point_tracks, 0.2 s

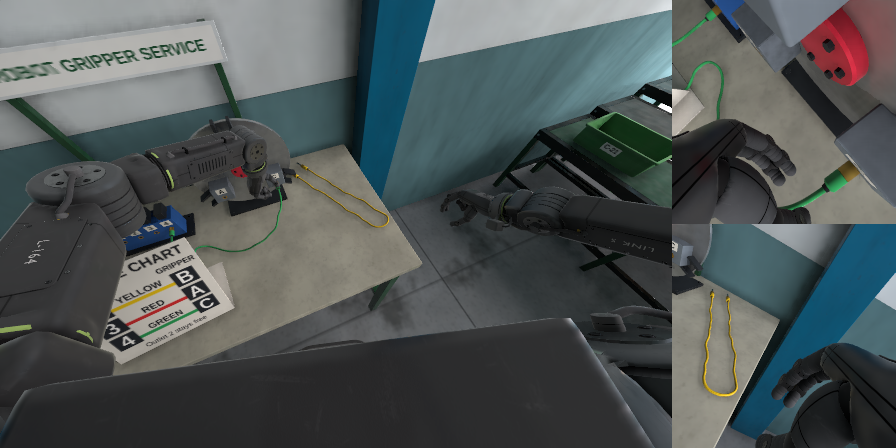R 300 -23 592, -26 47 84, -28 -87 40, 31, tips 13 17 105, 20 60 106, 5 62 105, -9 34 56, -18 33 51. L -204 -112 715, 49 17 86, 76 -56 -32, 27, tips 13 -19 104, 20 -59 105, 5 -59 105, -8 -33 55, -19 -33 49. Base. Camera 701, 0 -53 -85
0: (486.4, 186.9, 0.491)
1: (453.3, 222.9, 0.582)
2: (444.0, 206.3, 0.602)
3: (0.013, 0.017, 0.105)
4: (0.020, 0.060, 0.106)
5: (0.005, 0.062, 0.105)
6: (-0.009, 0.034, 0.056)
7: (-0.018, 0.033, 0.051)
10: (239.1, 174.3, 0.612)
11: (276.2, 183.3, 0.707)
12: (266.2, 192.3, 0.722)
13: (0.013, -0.019, 0.104)
14: (0.020, -0.059, 0.105)
15: (0.005, -0.059, 0.105)
16: (-0.008, -0.033, 0.055)
17: (-0.019, -0.033, 0.049)
base: (0.000, 0.000, 0.000)

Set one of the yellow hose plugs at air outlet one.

0: (452.0, 192.0, 0.549)
1: (428.1, 222.6, 0.643)
2: (420.9, 210.5, 0.659)
3: (0.013, 0.026, 0.103)
4: (0.019, 0.054, 0.104)
5: (0.005, 0.057, 0.104)
6: (-0.009, 0.034, 0.054)
7: (-0.017, 0.033, 0.049)
10: (228.9, 167.9, 0.558)
11: (270.8, 182.6, 0.650)
12: (259.1, 189.1, 0.668)
14: (0.019, -0.060, 0.105)
15: (0.005, -0.060, 0.105)
17: (-0.018, -0.033, 0.049)
